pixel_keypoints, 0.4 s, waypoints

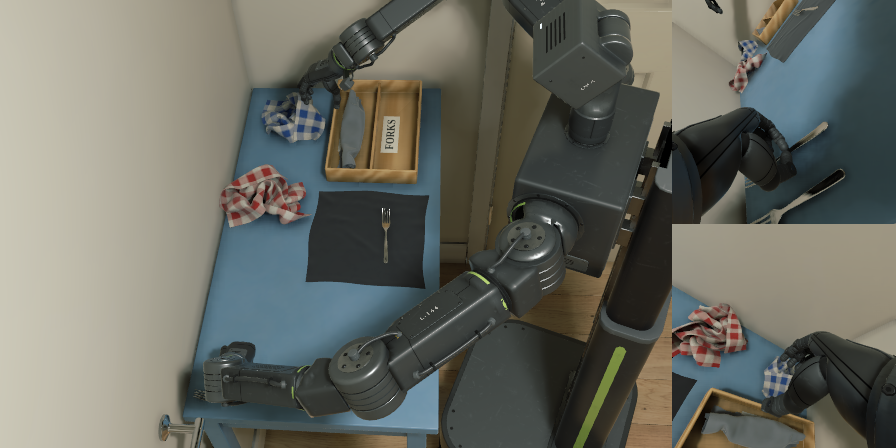R -31 -265 1679, 8 60 80, -94 -23 26, 54, tips 13 6 105, 18 73 105, 3 73 105, -10 73 102, -23 75 92. L -172 291 1508, -2 60 80, -8 80 -60, 0, tips 15 -31 90, 16 -44 92, 6 -38 54, -8 -35 49, -18 -34 44. Base. Camera 2154, -8 -60 -79

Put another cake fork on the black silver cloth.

R479253500502322500468312501t500500500i500499500m500500500r500499500l500499500 L405668487408719488410705488t501497498i501503497m500500500r500501501l500500500 B500500500
